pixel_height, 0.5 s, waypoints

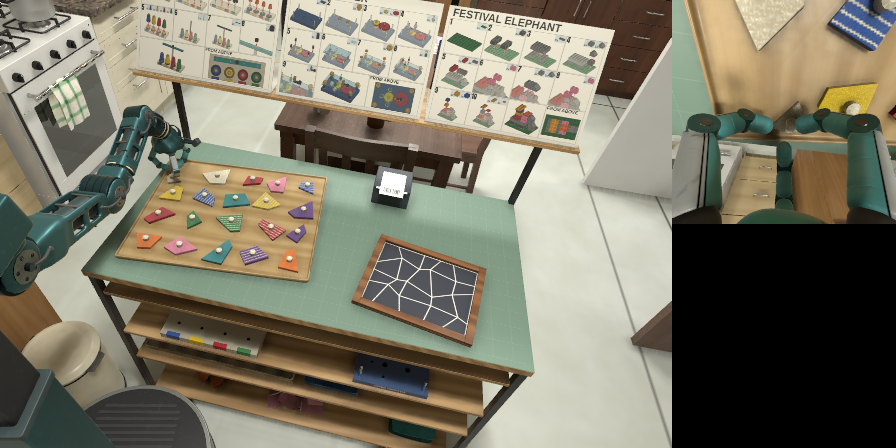R -460 926 1115, 0 100 0, -54 0 -84, 29, tips 0 -23 137, 20 11 137, -20 11 136. Base. Camera 965, 5 71 70, 100 -8 0

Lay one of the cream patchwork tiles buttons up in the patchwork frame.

R170171043500512500501i500500500m500500500
